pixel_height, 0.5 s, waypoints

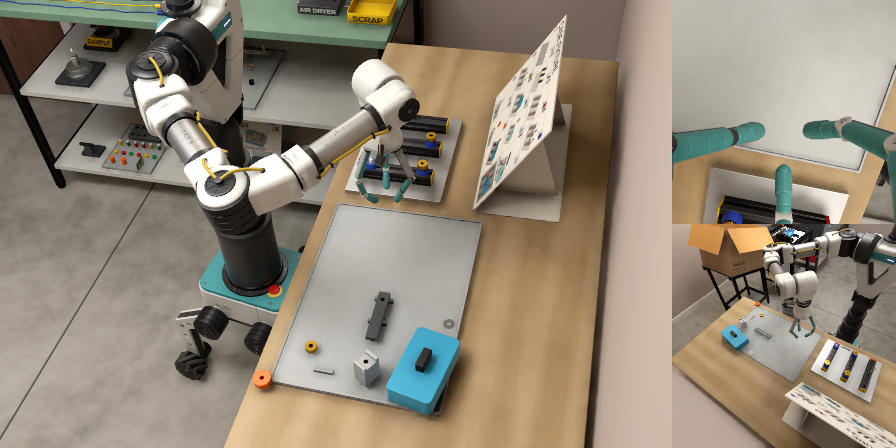R -10 1238 1257, 1 100 0, -84 0 55, 39, tips 0 -26 199, 22 13 199, -22 13 199. Base. Camera 1375, -7 72 69, 100 9 0

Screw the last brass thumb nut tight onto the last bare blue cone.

R357232138500429501501t500500500i500500500m500500500 B500500500
